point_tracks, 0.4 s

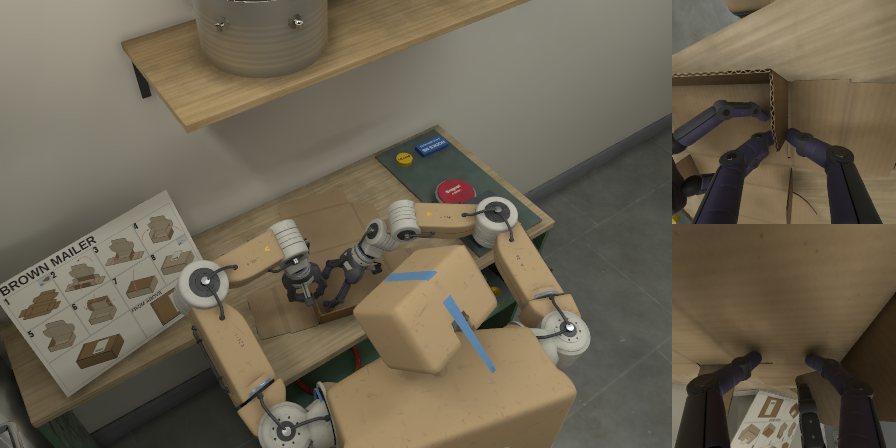R -28 172 1514, -59 62 51, 22 73 -65, 50, tips 0 -34 145, 0 32 146. L -62 180 1468, 16 53 83, -92 38 -6, 1, tips 0 9 145, 0 -9 146. Base. Camera 1269, 0 -66 -75
0: (352.5, 263.0, 1.453)
1: (321.1, 279.9, 1.537)
2: (326.7, 302.0, 1.492)
3: (0.000, -0.034, 0.145)
4: (0.000, 0.032, 0.146)
10: (299.7, 273.7, 1.368)
11: (306.0, 297.6, 1.468)
12: (314.0, 294.3, 1.469)
13: (0.000, 0.009, 0.145)
14: (0.000, -0.009, 0.146)
base: (0.000, 0.000, 0.000)

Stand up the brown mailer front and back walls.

0: (352.4, 266.3, 1.461)
1: (321.1, 279.7, 1.554)
2: (328.3, 308.7, 1.495)
3: (0.000, -0.041, 0.147)
4: (0.000, 0.047, 0.149)
10: (300.0, 273.8, 1.369)
11: (302.6, 299.1, 1.467)
12: (318.0, 292.7, 1.470)
13: (0.000, 0.019, 0.146)
14: (0.000, -0.019, 0.146)
